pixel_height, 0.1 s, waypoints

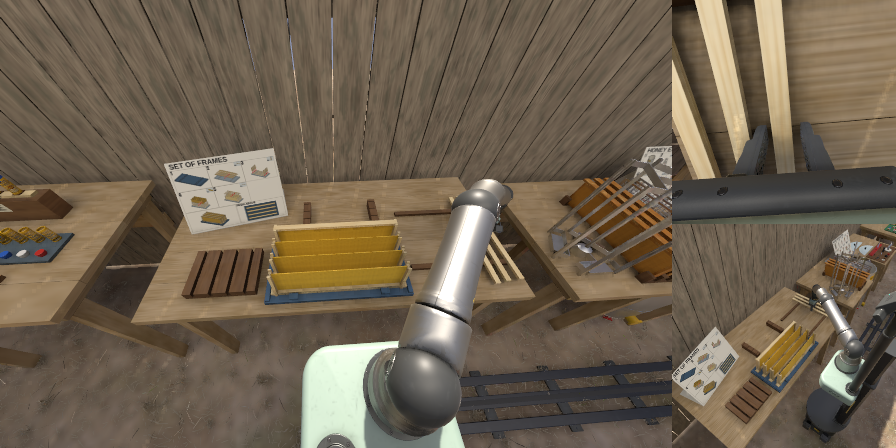R 573 761 582, 0 100 0, -100 0 -5, 34. Base. Camera 762, 0 77 64, 100 0 0

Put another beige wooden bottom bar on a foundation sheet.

R469233001500500500466 B500500500
